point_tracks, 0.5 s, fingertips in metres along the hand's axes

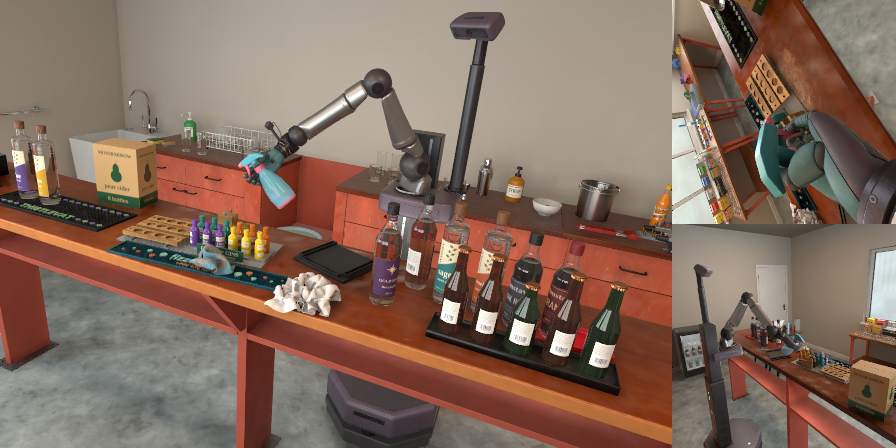R -293 -184 1638, -37 40 -84, -57 62 54, 43, tips 15 19 124, 21 77 125, 4 77 126, -13 72 122, -27 75 109. Base. Camera 674, 9 -93 -35
0: (267.5, 160.2, 1.739)
1: (254.9, 163.9, 1.621)
2: (246.5, 176.2, 1.655)
3 thumb: (0.015, 0.019, 0.124)
4 index: (0.021, 0.077, 0.125)
5 middle: (0.004, 0.077, 0.126)
6 ring: (-0.013, 0.072, 0.122)
7 little: (-0.027, 0.075, 0.109)
base: (0.000, 0.000, 0.000)

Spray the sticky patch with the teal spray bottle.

0: (267.6, 160.0, 1.738)
1: (253.9, 165.5, 1.625)
2: (247.7, 174.6, 1.650)
3 thumb: (0.018, 0.026, 0.123)
4 index: (0.020, 0.072, 0.124)
5 middle: (0.004, 0.074, 0.124)
base: (0.000, 0.002, 0.000)
